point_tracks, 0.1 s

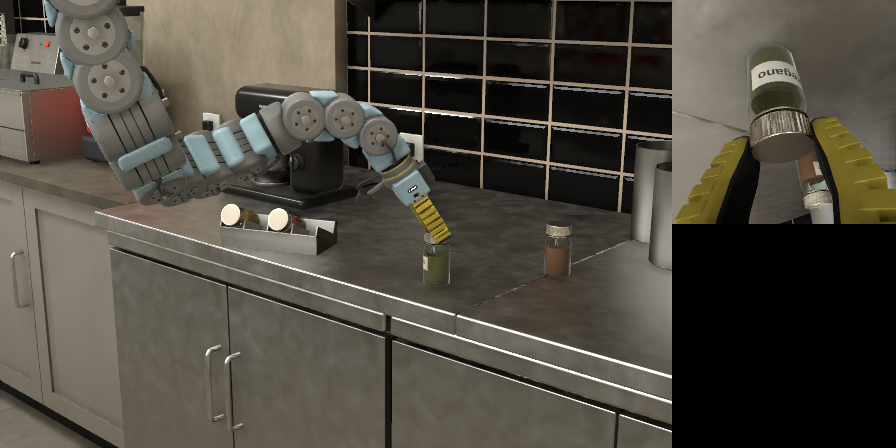R 188 17 1747, 54 79 28, -14 -25 96, 42. Camera 557, -1 -97 -25
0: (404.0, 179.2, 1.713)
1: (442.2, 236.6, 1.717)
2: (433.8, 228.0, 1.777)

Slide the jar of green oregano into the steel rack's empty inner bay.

0: (401.9, 174.3, 1.710)
1: (439.0, 231.2, 1.721)
2: (432.3, 223.6, 1.770)
